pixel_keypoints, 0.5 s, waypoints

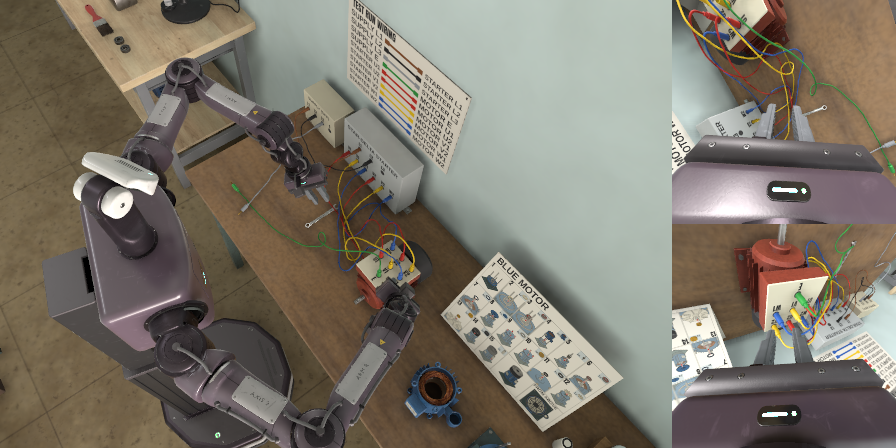R 163 167 1359, 9 -23 97, -73 -68 -9, 23. L -44 -74 1462, 39 52 76, -92 22 32, 23. Base. Camera 1520, 0 -49 -87

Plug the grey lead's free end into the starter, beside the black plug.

R528627489526638488523613496 L465422498477462498490457498 B500500500
